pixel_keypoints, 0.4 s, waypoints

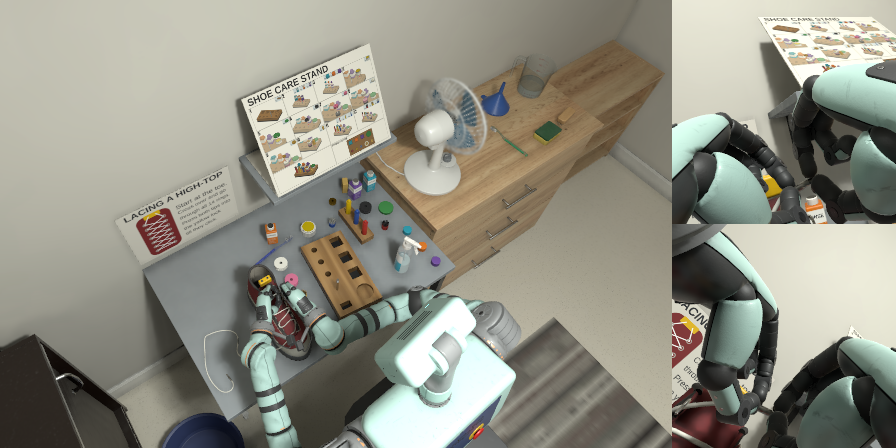R -151 186 1451, -57 -26 78, -31 -81 -49, 0, tips 14 31 91, 16 44 92, 6 37 57. L -166 194 1453, 34 -33 88, 37 91 19, 0, tips 15 -31 90, 16 -44 92, 6 -37 56. Base. Camera 1505, 3 -55 -83

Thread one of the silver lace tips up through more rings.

R468620500448601501444590499t500494500i499510500m500500504 L421630500442604501440595501t501496498i501503498m500499497 B500500500
